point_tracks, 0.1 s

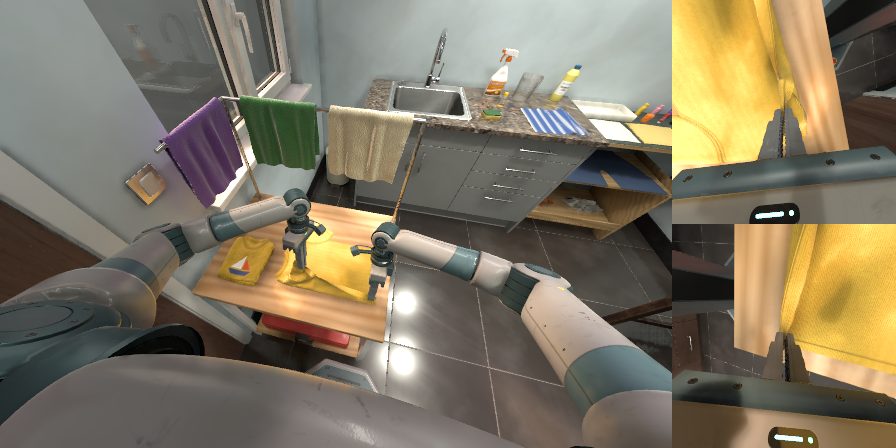R 125 252 792, -8 83 55, 22 -52 82, 5. L -123 146 813, -3 80 60, -38 54 -75, 5. Base. Head 14 52. Camera 1619, 0 -61 -79
0: (376.6, 270.0, 0.726)
1: (370.1, 297.2, 0.781)
2: (370.8, 291.7, 0.802)
10: (298.8, 238.1, 0.741)
11: (299.3, 265.6, 0.803)
12: (302.7, 260.9, 0.822)
base: (0.000, 0.000, 0.000)
head: (0.246, 0.907)

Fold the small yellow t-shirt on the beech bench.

0: (376.7, 267.2, 0.738)
1: (370.3, 295.4, 0.787)
2: (370.9, 289.8, 0.810)
10: (302.6, 234.6, 0.769)
11: (301.6, 262.2, 0.828)
12: (305.5, 257.8, 0.848)
head: (0.249, 0.907)
